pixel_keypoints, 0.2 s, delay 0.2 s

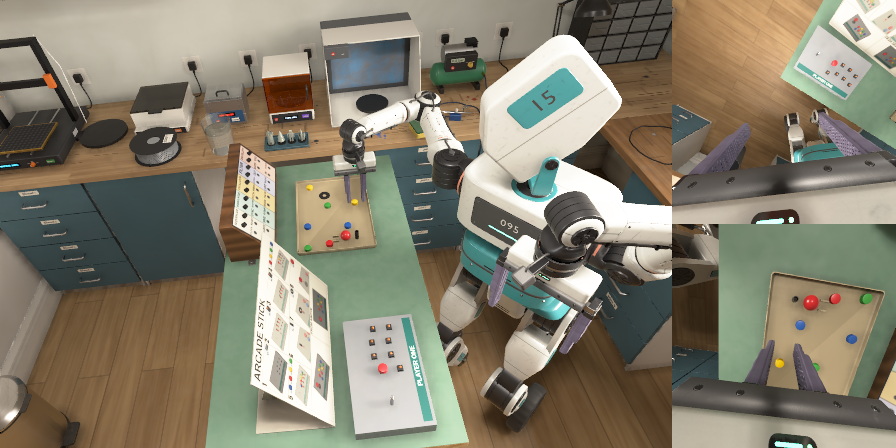R 66 -88 1515, 7 70 71, -99 11 -1, 35. L 345 172 815, 7 69 72, -70 -48 53, 128. Base. Camera 1951, -7 -69 -72

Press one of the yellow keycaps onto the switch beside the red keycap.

R515409551525448548509451548 L708582500655607500731681500 B500500500
